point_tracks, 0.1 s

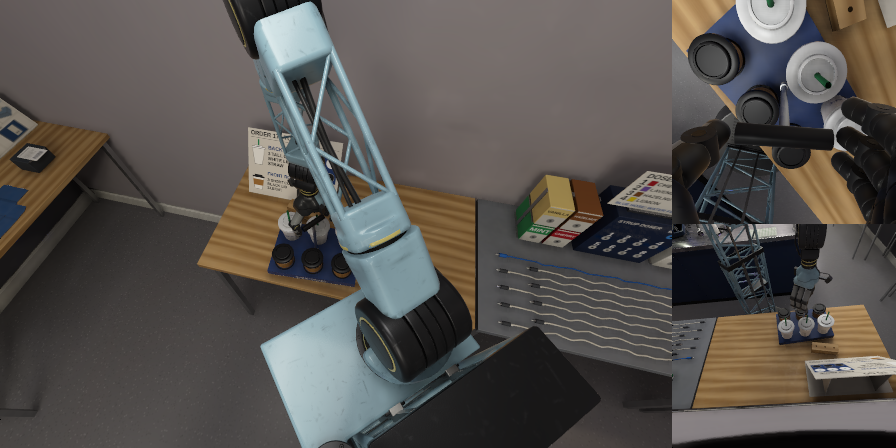R -81 -9 1093, 0 53 85, 75 -56 35, 103, tips 0 -64 176, 30 62 178, 0 62 178, -30 62 179. Base. Camera 1177, 0 -54 -84
0: (309.7, 200.2, 0.992)
1: (298.0, 230.5, 1.071)
2: (325.3, 210.9, 1.115)
3: (0.000, -0.064, 0.176)
4: (0.030, 0.062, 0.178)
5: (0.000, 0.062, 0.178)
6: (-0.030, 0.062, 0.179)
base: (0.000, 0.000, 0.000)

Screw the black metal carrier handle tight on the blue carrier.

0: (309.8, 200.1, 0.992)
1: (300.4, 229.3, 1.074)
2: (323.4, 211.9, 1.113)
3: (0.000, -0.054, 0.176)
4: (0.030, 0.052, 0.178)
5: (0.000, 0.053, 0.178)
6: (-0.030, 0.053, 0.179)
